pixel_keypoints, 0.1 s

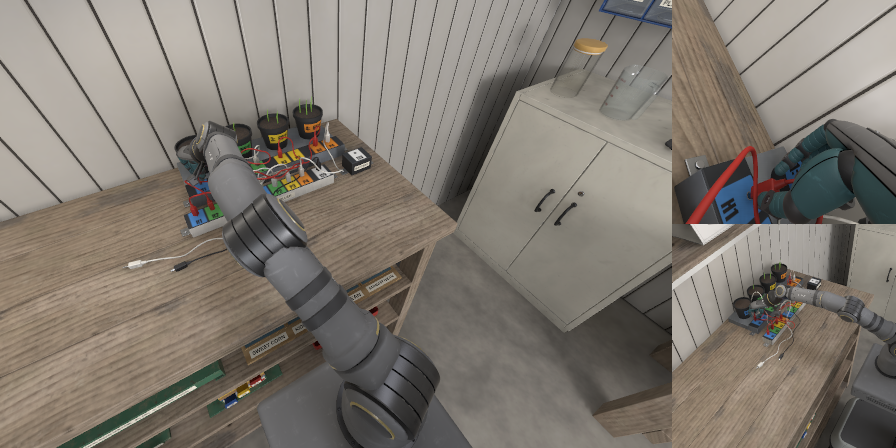R -362 -130 774, -16 46 87, -82 -55 15, 12, tips 13 22 105, 13 56 106, 6 37 60. Base. Head -30 49. Camera 570, 0 -66 -75

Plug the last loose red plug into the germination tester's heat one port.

R355361515363424493357416495t499500500i500500500m499500503 B500500500
